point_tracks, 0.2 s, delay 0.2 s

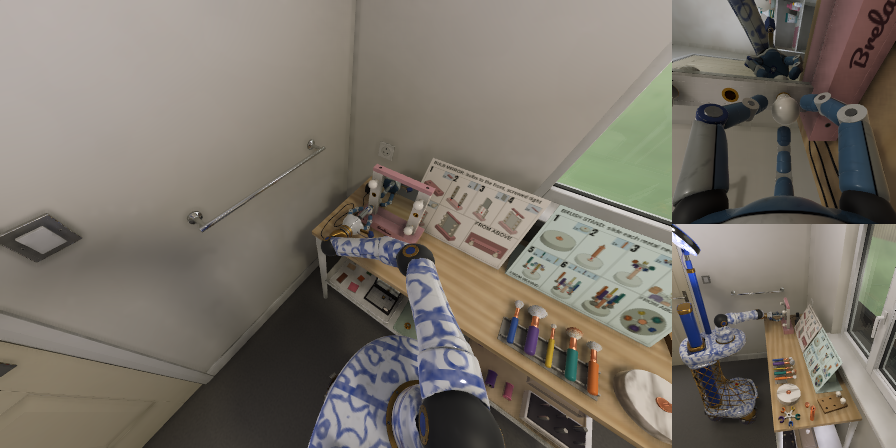R 134 -54 973, 61 -54 58, -35 47 81, 43, tips 0 -29 146, 26 15 146, -25 15 146. Base. Head 22 50. Camera 799, 0 -64 -77
0: (350.0, 225.7, 0.903)
1: (369.3, 206.8, 0.947)
2: (362.6, 214.2, 0.998)
3: (0.000, -0.029, 0.146)
4: (0.026, 0.015, 0.146)
5: (-0.025, 0.015, 0.146)
base: (0.000, 0.000, 0.000)
head: (0.385, 0.871)

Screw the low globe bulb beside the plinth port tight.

0: (350.8, 225.0, 0.902)
1: (364.2, 203.7, 0.960)
2: (368.3, 216.2, 0.986)
3: (0.000, -0.030, 0.146)
5: (-0.026, 0.015, 0.146)
